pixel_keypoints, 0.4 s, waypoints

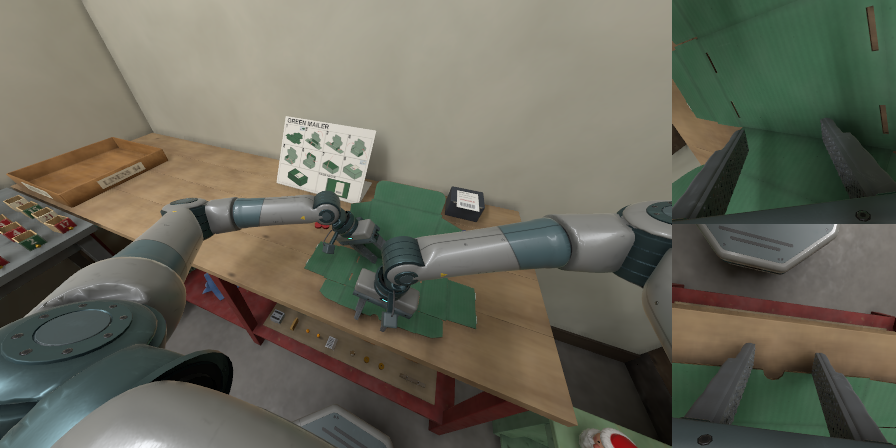R 91 249 583, -12 71 70, -92 -35 20, 60. L 149 107 697, 67 58 47, -64 13 76, 76. Base. Head 26 43. Camera 596, 0 -73 -68

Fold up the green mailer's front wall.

R541605510549646510519631510 L523522514533554516561552508 B500500500
